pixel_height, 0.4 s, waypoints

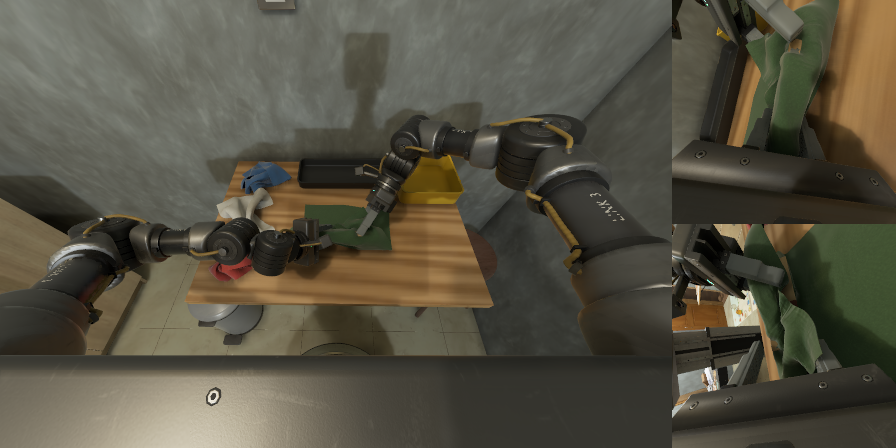R 68 529 356, -51 61 -60, 1 71 71, 60. L -24 547 346, 51 61 60, -1 70 -71, 33. Base. Head 0 55. Camera 601, 0 82 57, 100 0 0

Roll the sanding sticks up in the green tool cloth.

R367216095500500500500 L326234054500500500495 B500500500
